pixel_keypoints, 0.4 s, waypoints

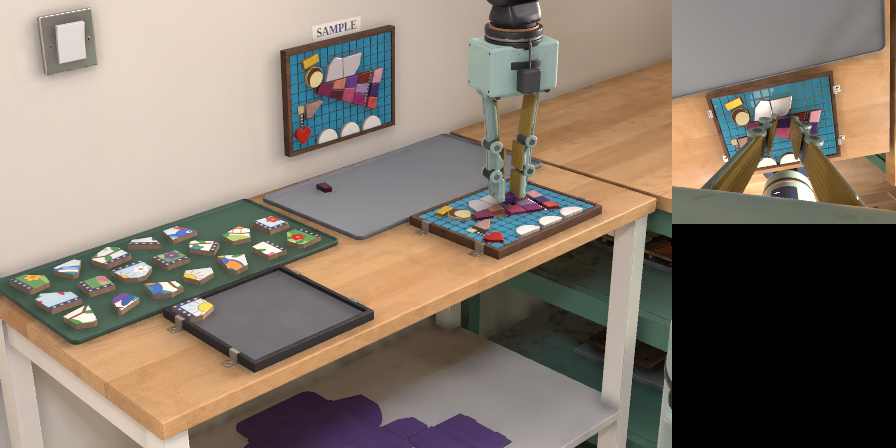R 281 -66 1833, 2 92 40, 92 -17 34, 25. Camera 723, -2 -92 -39

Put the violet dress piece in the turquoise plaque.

R672336500659442501680437500
